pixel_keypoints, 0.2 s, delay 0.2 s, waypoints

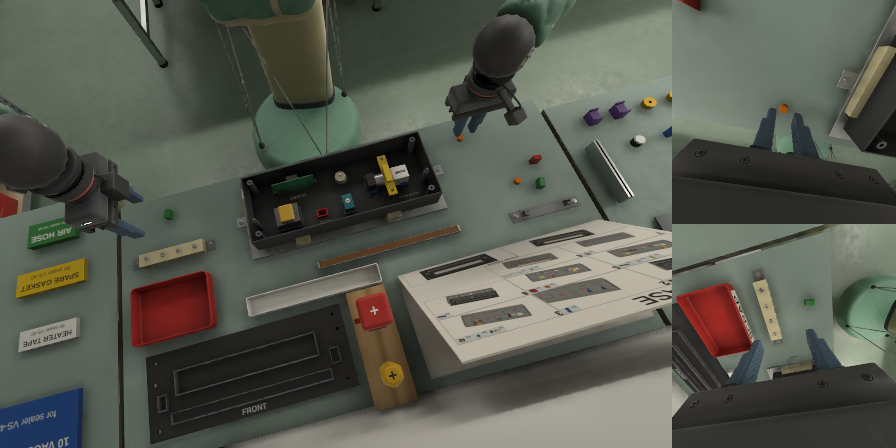R -360 -16 590, 9 34 94, -24 -91 35, 60. L 280 -208 715, 8 34 94, -97 25 -1, 23. Camera 665, -8 -34 -94

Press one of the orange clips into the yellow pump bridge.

R245441500300516500299456500 L642308533614368528635360528
